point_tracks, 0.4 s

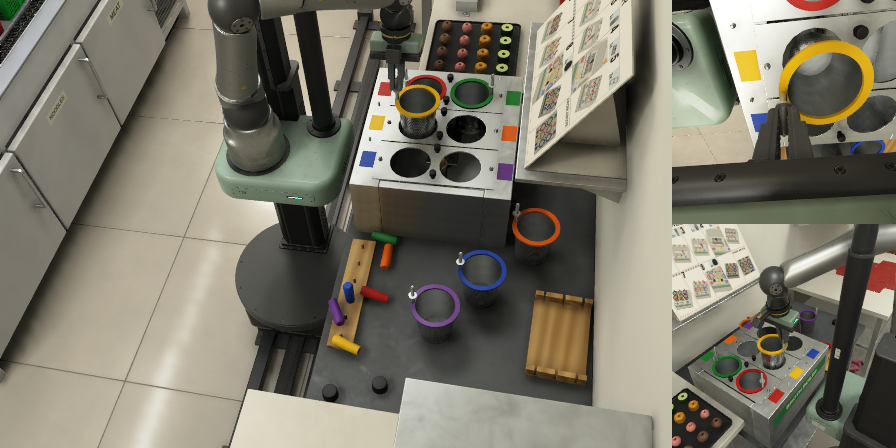R 139 -323 1695, 6 74 67, 97 11 -21, 7. Base. Camera 1501, -11 -59 -80
0: (395.2, 35.7, 1.615)
1: (389.6, 82.8, 1.698)
2: (401.3, 83.6, 1.692)
base: (0.000, 0.000, 0.000)

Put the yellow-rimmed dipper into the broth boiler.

0: (396.3, 56.2, 1.662)
1: (392.5, 101.1, 1.744)
2: (400.8, 101.8, 1.740)
